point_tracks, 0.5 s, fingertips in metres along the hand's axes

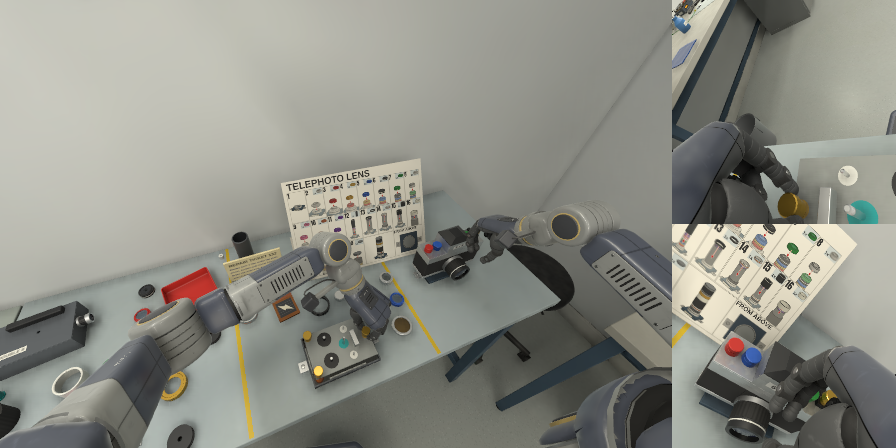R 344 69 651, 0 70 71, -28 -68 68, 21, tips 14 29 124, 23 64 125, 7 65 125, -10 40 66, -21 39 60. L 71 251 634, 0 71 71, -81 -42 42, 8, tips 12 -30 125, 20 -59 127, 6 -45 70, -10 -42 62, -22 -40 56. Base. Camera 702, 0 -71 -71
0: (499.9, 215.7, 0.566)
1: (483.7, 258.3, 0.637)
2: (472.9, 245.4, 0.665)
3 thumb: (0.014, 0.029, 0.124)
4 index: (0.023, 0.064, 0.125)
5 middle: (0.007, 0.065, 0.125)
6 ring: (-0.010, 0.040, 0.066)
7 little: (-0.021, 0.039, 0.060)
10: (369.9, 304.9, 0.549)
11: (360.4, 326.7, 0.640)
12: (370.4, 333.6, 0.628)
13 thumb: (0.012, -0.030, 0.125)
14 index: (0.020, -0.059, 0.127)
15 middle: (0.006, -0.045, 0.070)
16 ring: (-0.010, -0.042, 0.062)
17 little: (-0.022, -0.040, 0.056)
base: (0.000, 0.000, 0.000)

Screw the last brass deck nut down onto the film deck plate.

0: (499.8, 215.6, 0.566)
1: (483.7, 258.3, 0.637)
2: (472.9, 245.4, 0.665)
3 thumb: (0.015, 0.029, 0.124)
4 index: (0.023, 0.065, 0.126)
6 ring: (-0.010, 0.040, 0.065)
7 little: (-0.021, 0.040, 0.059)
10: (370.1, 304.8, 0.550)
11: (361.9, 327.5, 0.639)
12: (369.2, 332.5, 0.630)
13 thumb: (0.003, -0.034, 0.124)
14 index: (0.028, -0.056, 0.126)
16 ring: (-0.010, -0.042, 0.063)
17 little: (-0.021, -0.040, 0.057)
